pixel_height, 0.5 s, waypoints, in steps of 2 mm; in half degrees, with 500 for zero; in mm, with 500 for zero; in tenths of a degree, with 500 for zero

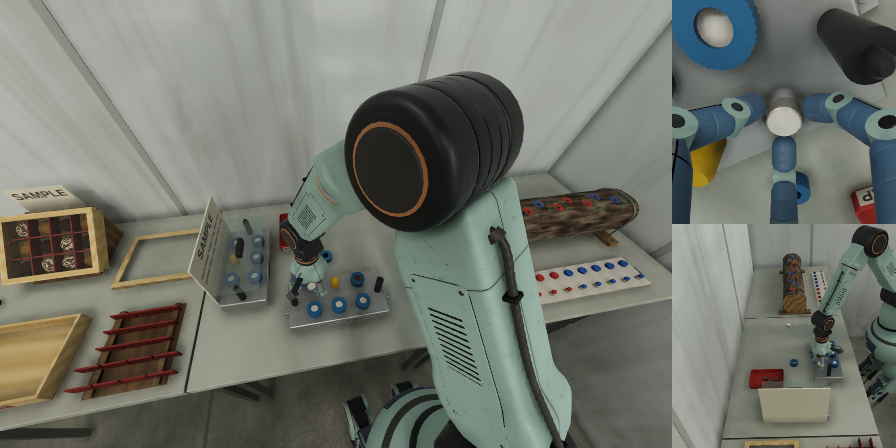R -70 635 316, 0 100 -1, -65 1 76, 28, tips 0 -22 146, 19 11 146, -19 11 146. Base. Camera 1519, 0 75 66, 100 0 0

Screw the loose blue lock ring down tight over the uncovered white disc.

R311278452500500500516t500490500i509505500m491505500 B500500500
